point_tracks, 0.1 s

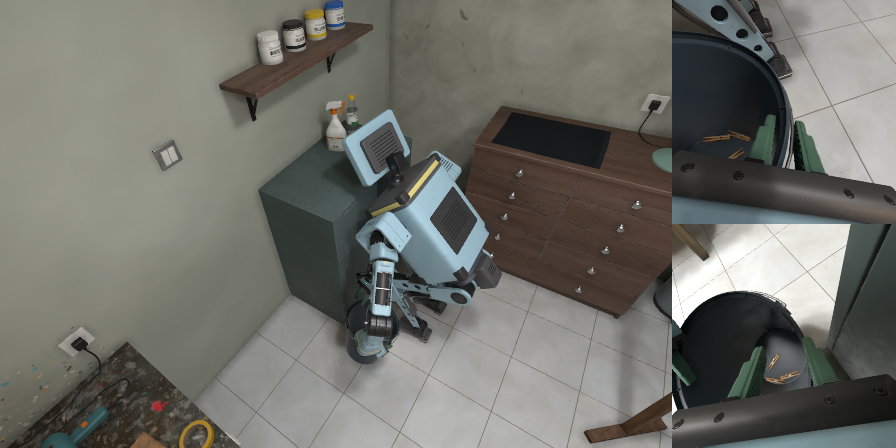R 127 405 1877, -43 87 22, -56 -45 69, 46. L 264 605 1779, 65 21 73, 43 69 -58, 22. Camera 1949, -9 -71 -70
0: (369.1, 280.2, 1.850)
1: (362.6, 302.8, 1.854)
2: (355.2, 295.4, 1.899)
10: (373.8, 343.8, 1.691)
11: (389.5, 346.6, 1.766)
12: (385.2, 339.2, 1.791)

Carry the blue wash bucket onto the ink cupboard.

0: (369.2, 279.2, 1.862)
1: (361.3, 301.1, 1.867)
2: (354.0, 293.3, 1.911)
10: (374.5, 343.7, 1.703)
11: (390.2, 344.1, 1.780)
12: (388.2, 340.5, 1.792)
